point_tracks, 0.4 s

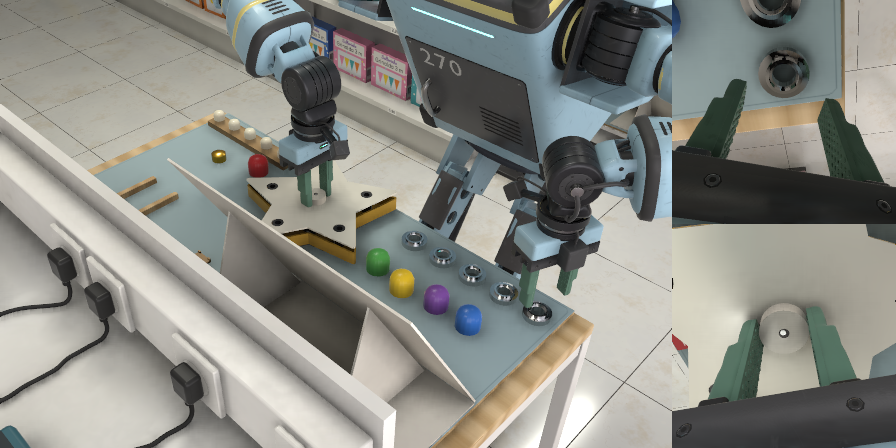R -34 -52 1261, 2 79 62, -72 44 -53, 33. L 303 97 1066, 1 79 62, 92 -25 30, 54. Base. Camera 809, -1 -78 -62
0: (312.4, 131.9, 1.187)
1: (326.4, 186.0, 1.275)
2: (303.4, 199.0, 1.247)
10: (559.2, 225.0, 0.992)
11: (566.1, 283.1, 1.077)
12: (522.8, 297.2, 1.055)
base: (0.000, 0.000, 0.000)

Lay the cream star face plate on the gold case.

0: (312.6, 136.9, 1.191)
1: (324.2, 191.8, 1.277)
2: (306.1, 201.8, 1.255)
